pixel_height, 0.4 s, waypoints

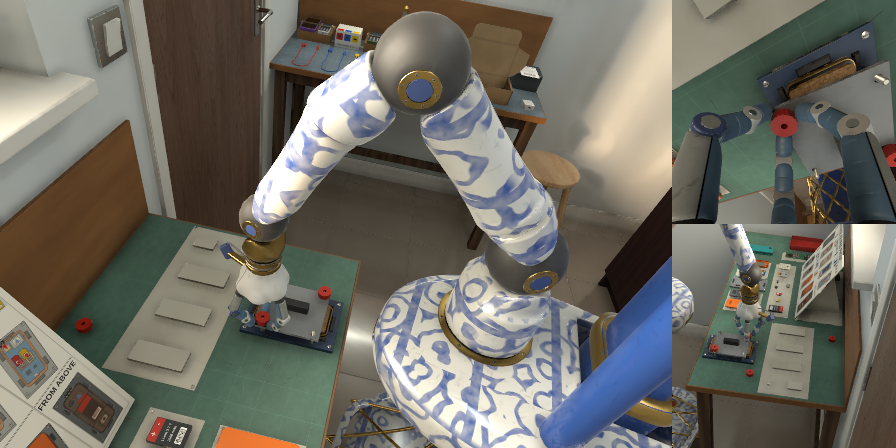R -51 691 493, 0 100 0, 92 0 39, 27, tips 0 -22 147, 18 10 147, -19 11 147. Base. Camera 737, 9 66 74, 99 -13 0

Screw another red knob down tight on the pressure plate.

R261316046499405500507t500497500i504502499m496502500 B500500500
